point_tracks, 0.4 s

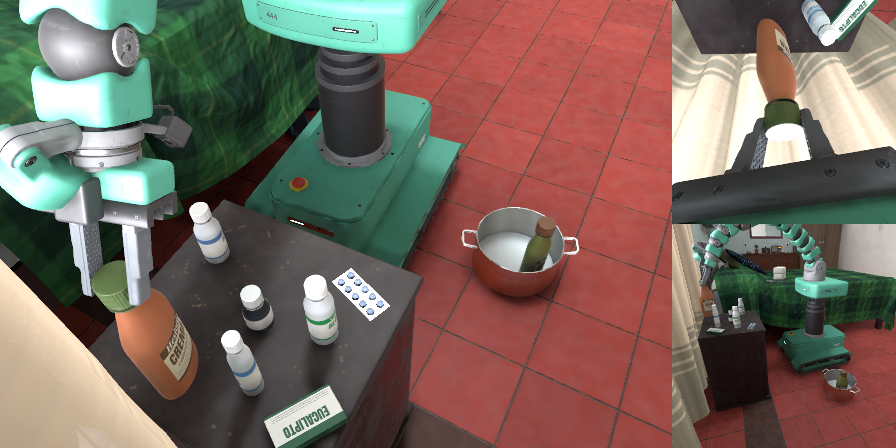R -206 57 485, -6 93 36, 96 15 -22, 39. Camera 1140, -8 -65 -76
0: (101.5, 158.6, 0.441)
1: (88.3, 278.3, 0.491)
2: (142.8, 289.2, 0.478)

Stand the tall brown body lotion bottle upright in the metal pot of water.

0: (98.2, 153.6, 0.437)
1: (86.8, 275.2, 0.487)
2: (138.6, 285.5, 0.474)
